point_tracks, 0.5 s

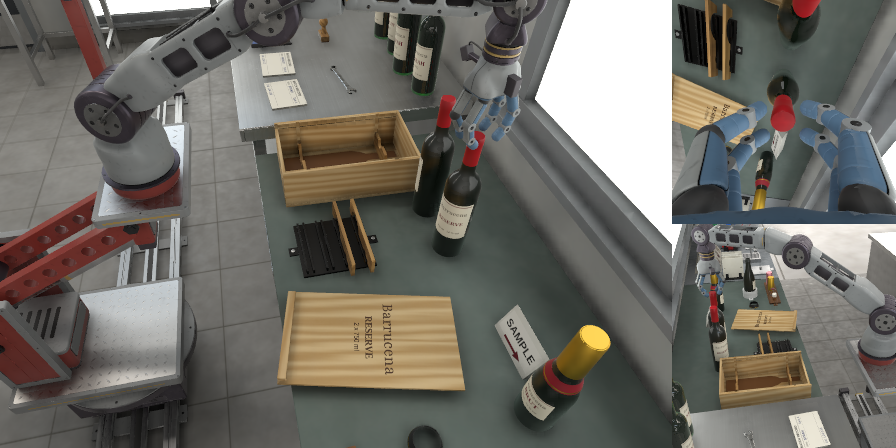R 267 -171 859, 0 68 73, 89 -33 31, 36, tips 18 -26 147, 18 26 147, -18 27 147, -18 -26 147. Base. Camera 835, 1 -68 -73
0: (494.4, 72.4, 0.772)
1: (466.0, 135.8, 0.850)
2: (489.8, 127.7, 0.868)
3: (0.018, -0.026, 0.147)
4: (0.018, 0.026, 0.147)
5: (-0.018, 0.027, 0.147)
6: (-0.018, -0.026, 0.147)
base: (0.000, 0.000, 0.000)

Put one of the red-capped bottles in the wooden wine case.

0: (489.2, 88.3, 0.794)
1: (463.7, 148.1, 0.874)
2: (483.8, 141.1, 0.889)
3: (0.018, -0.022, 0.146)
4: (0.018, 0.022, 0.147)
5: (-0.018, 0.023, 0.146)
6: (-0.018, -0.023, 0.147)
